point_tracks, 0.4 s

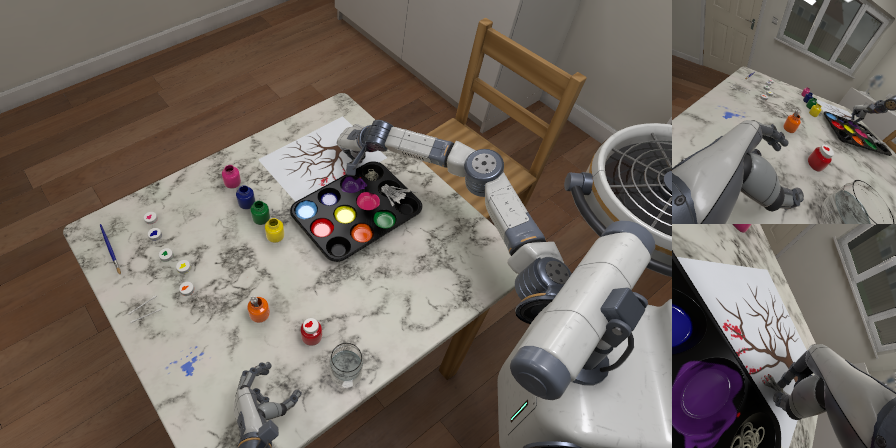R 54 -183 1467, 20 34 92, -78 -51 36, 0, tips 14 36 124, 16 55 126, 6 44 68, -10 41 60, -21 39 54. L -110 310 1038, 53 -26 81, 79 50 -36, 64, tips 15 -7 124, 24 -86 125, 7 -87 125, -10 -40 66, -22 -39 59. Camera 1834, 0 -59 -81
0: (346.5, 135.4, 1.357)
1: (357.3, 158.5, 1.463)
2: (351.6, 155.2, 1.470)
3: (0.014, 0.036, 0.124)
4: (0.016, 0.055, 0.126)
5: (0.006, 0.044, 0.068)
6: (-0.010, 0.041, 0.060)
7: (-0.021, 0.039, 0.054)
10: (237.0, 415.2, 0.941)
11: (295.0, 394.8, 1.023)
12: (262.8, 368.6, 1.053)
13: (0.015, -0.007, 0.124)
14: (0.024, -0.086, 0.125)
15: (0.007, -0.087, 0.125)
16: (-0.010, -0.040, 0.066)
17: (-0.022, -0.039, 0.059)

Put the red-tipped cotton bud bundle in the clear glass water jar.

0: (346.7, 127.3, 1.334)
1: (357.7, 151.5, 1.440)
2: (351.9, 148.1, 1.447)
3: (0.016, 0.042, 0.123)
4: (0.017, 0.048, 0.124)
5: (0.006, 0.045, 0.066)
6: (-0.011, 0.041, 0.058)
7: (-0.021, 0.041, 0.053)
10: (237.0, 415.3, 0.941)
11: (295.0, 394.9, 1.022)
12: (262.8, 368.6, 1.053)
13: (0.015, -0.007, 0.125)
17: (-0.021, -0.039, 0.059)
